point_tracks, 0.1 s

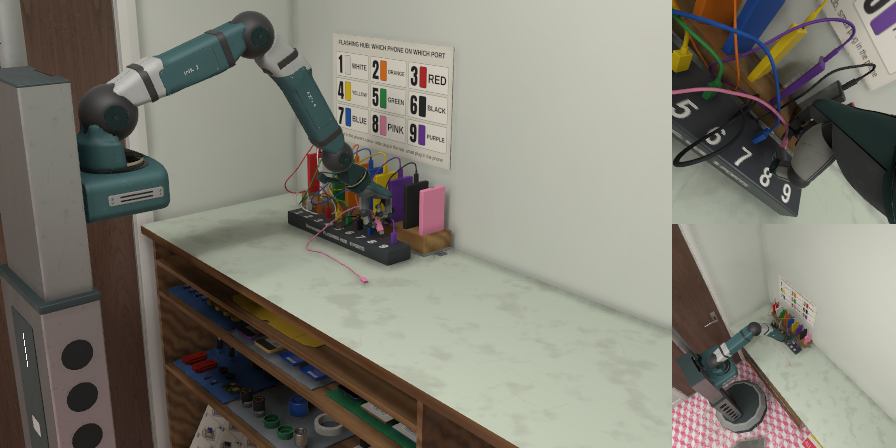R 108 10 2070, 12 96 26, 79 -25 56, 5, tips 17 32 107, 19 59 107, 7 45 63. Base. Camera 732, -1 -95 -32
0: (373.3, 180.2, 2.038)
1: (374.6, 228.3, 2.063)
2: (382.1, 225.7, 2.077)
3: (0.017, 0.032, 0.107)
4: (0.019, 0.059, 0.107)
5: (0.007, 0.045, 0.063)
base: (0.000, 0.000, 0.000)

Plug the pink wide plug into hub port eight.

0: (373.3, 181.7, 2.041)
1: (375.3, 229.4, 2.067)
2: (381.4, 227.4, 2.078)
3: (0.018, 0.042, 0.103)
4: (0.020, 0.051, 0.103)
